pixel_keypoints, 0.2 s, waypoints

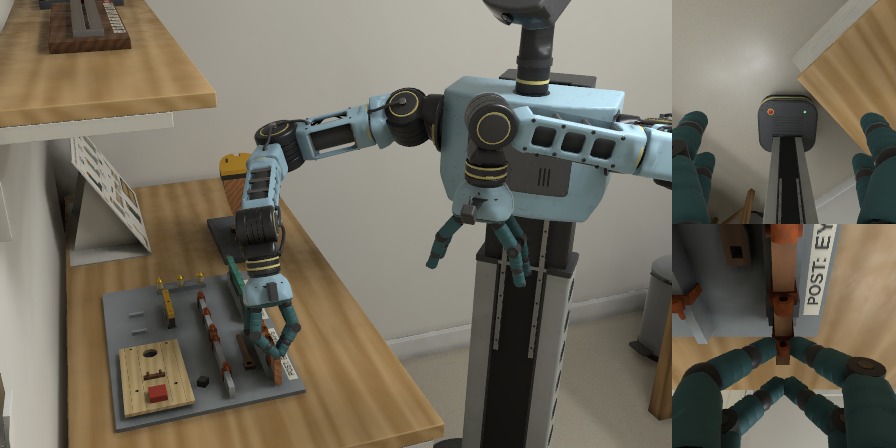R -107 221 1307, 14 99 7, 94 -16 31, 5, tips 18 -11 129, 19 10 130, -19 5 130, -19 -5 130. L 213 60 1102, 1 91 41, -90 -17 40, 112, tips 19 66 131, 19 -66 131, -19 -66 131, -19 66 131. Base. Camera 822, -1 -91 -41

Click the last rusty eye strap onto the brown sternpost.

R429588501435688502445685500t500518491i500473484m500474483r500526483 L645448499598547499683572499 B500500500
